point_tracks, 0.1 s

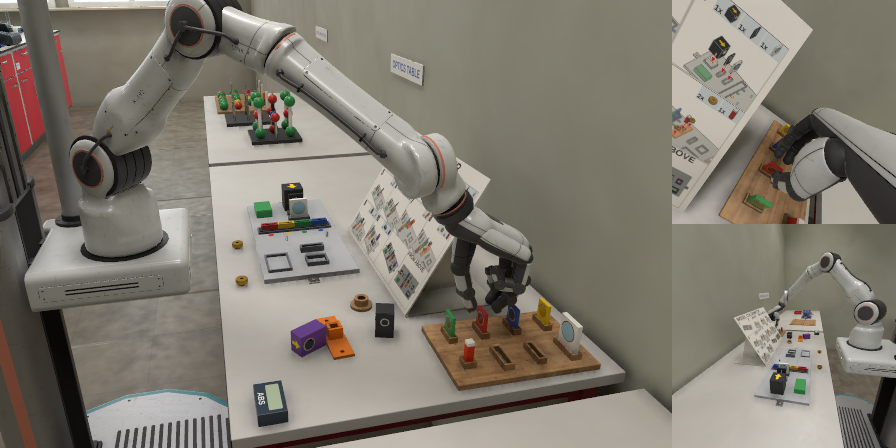R 256 131 976, 0 92 39, 98 -9 19, 22, tips 21 45 177, 34 88 178, 9 88 178, -14 57 94, -30 56 84. Base. Camera 592, -1 -92 -40
0: (489.5, 235.6, 0.930)
1: (471.1, 300.1, 0.972)
2: (493.4, 297.4, 0.980)
3: (0.021, 0.045, 0.177)
4: (0.034, 0.088, 0.178)
5: (0.009, 0.088, 0.178)
6: (-0.014, 0.057, 0.094)
7: (-0.030, 0.056, 0.084)
base: (0.000, 0.000, 0.000)

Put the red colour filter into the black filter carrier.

0: (489.4, 242.2, 0.937)
1: (471.3, 305.9, 0.980)
2: (493.5, 303.1, 0.988)
3: (0.022, 0.044, 0.177)
7: (-0.030, 0.056, 0.083)
